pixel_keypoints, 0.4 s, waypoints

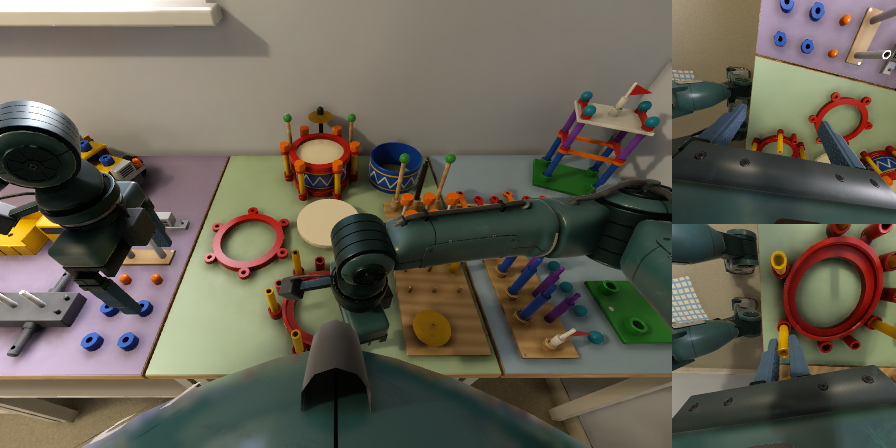R 29 167 475, 0 67 74, -27 -71 65, 14. L -269 66 425, 1 66 75, 0 -75 66, 100. Base. Head 0 48. Camera 545, 0 -67 -74

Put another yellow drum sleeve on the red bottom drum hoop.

R521606527519672526514648517 L260482500328519500292627500 B500500500 E501497
